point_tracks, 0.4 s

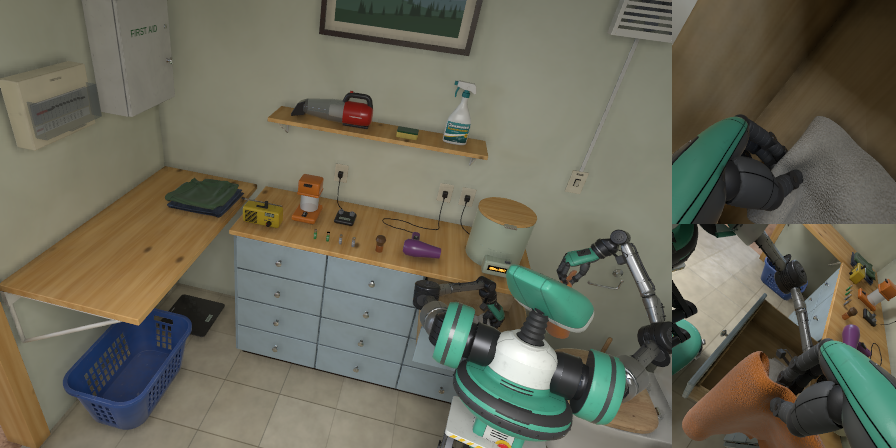R 821 203 1579, -5 86 51, -98 -15 15, 3, tips 17 41 123, 21 60 126, 3 58 126, -13 52 121, -28 54 109. L 652 439 1942, -25 70 66, -88 -45 14, 2, tips 24 -42 123, 20 -62 126, 4 -57 125, -12 -52 122, -28 -55 109. Base. Camera 2011, 10 -85 -52
0: (579.5, 252.6, 1.517)
1: (571.6, 281.2, 1.577)
2: (564.8, 280.1, 1.580)
3: (0.017, 0.041, 0.123)
4: (0.021, 0.060, 0.126)
5: (0.003, 0.058, 0.126)
6: (-0.013, 0.052, 0.121)
7: (-0.028, 0.054, 0.109)
10: (499.4, 308.4, 1.862)
11: (483.2, 323.1, 1.943)
12: (488.0, 325.6, 1.940)
13: (0.024, -0.042, 0.123)
14: (0.020, -0.062, 0.126)
15: (0.004, -0.057, 0.125)
16: (-0.012, -0.052, 0.122)
17: (-0.028, -0.055, 0.109)
base: (0.000, 0.000, 0.000)

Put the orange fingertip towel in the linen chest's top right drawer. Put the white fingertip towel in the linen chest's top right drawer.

0: (579.6, 252.6, 1.517)
1: (571.2, 281.1, 1.577)
2: (565.2, 280.2, 1.580)
3: (0.018, 0.068, 0.110)
4: (0.020, 0.041, 0.118)
5: (0.004, 0.048, 0.121)
10: (499.7, 308.5, 1.861)
11: (482.8, 322.9, 1.943)
12: (488.9, 326.1, 1.939)
13: (0.015, -0.034, 0.124)
14: (0.021, -0.060, 0.125)
15: (0.004, -0.060, 0.125)
16: (-0.012, -0.060, 0.122)
17: (-0.028, -0.061, 0.109)
